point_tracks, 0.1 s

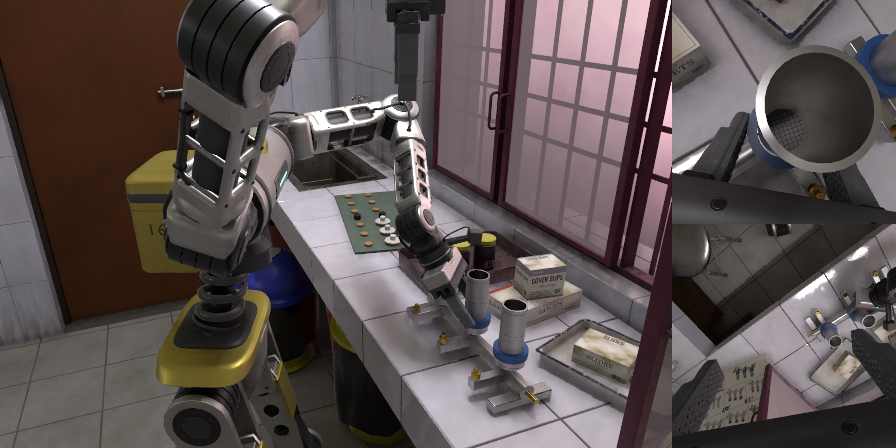R 85 -176 675, 4 92 40, 6 -40 91, 110. L 265 173 1064, 54 83 11, -40 38 -83, 58. Base. Camera 1506, -4 -92 -40
0: (405.3, -25.4, 0.627)
1: (406.7, 90.1, 0.616)
2: (401.3, 73.1, 0.734)
10: (438.2, 260.9, 1.051)
11: (466.2, 322.0, 1.032)
12: (474.1, 301.5, 1.097)
base: (0.000, 0.000, 0.000)

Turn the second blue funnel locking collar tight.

10: (437.7, 263.9, 1.040)
11: (470.3, 325.2, 1.022)
12: (471.2, 299.4, 1.105)
